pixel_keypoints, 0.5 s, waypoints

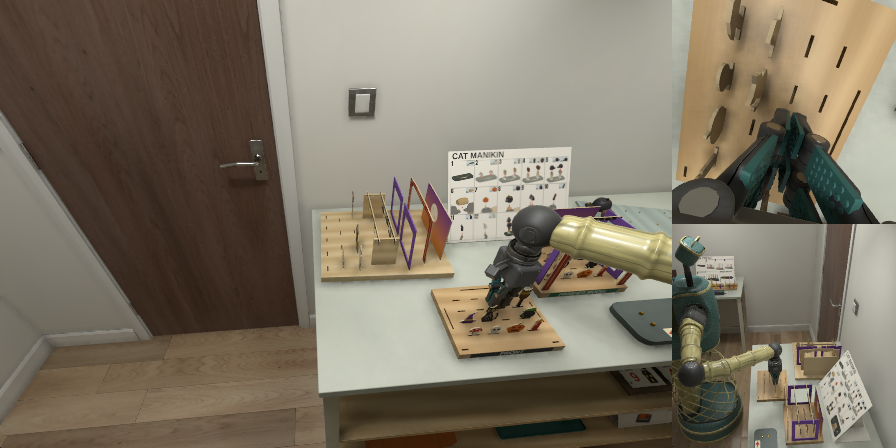R 409 187 749, 0 79 61, -9 -61 79, 2. Base. Camera 671, 0 -79 -61

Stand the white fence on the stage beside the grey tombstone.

R679558497665617492657601503 B500500500
